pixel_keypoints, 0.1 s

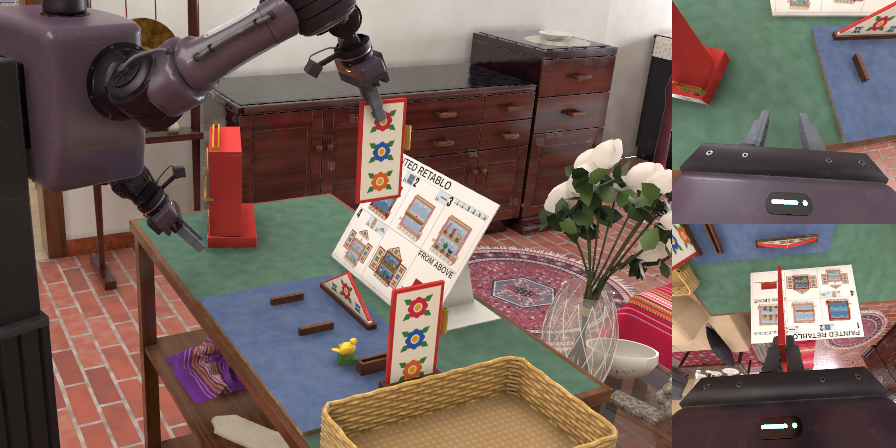R 80 -212 1601, 34 78 52, -47 -34 82, 7. L -311 40 1866, 63 65 43, 27 34 -90, 41. Base. Camera 825, 4 -93 -37

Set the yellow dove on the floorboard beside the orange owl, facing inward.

R520252500543336502538332498 L323473500363532500360518500 B495472468
